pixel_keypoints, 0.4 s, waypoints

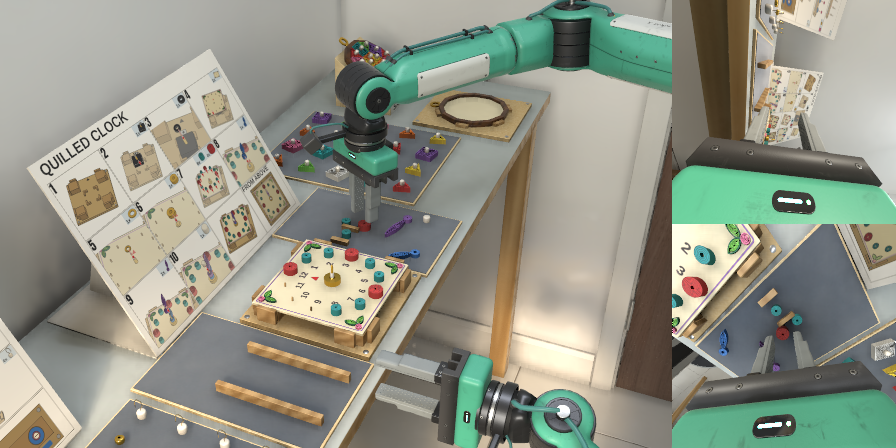R 47 -24 1352, 2 84 55, -57 -44 69, 28. L 62 184 1004, -91 -21 36, -2 -83 -56, 44. Base. Camera 768, -3 -83 -55

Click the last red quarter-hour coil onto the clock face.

R528397506536503507519484506 L646770500 B500500500
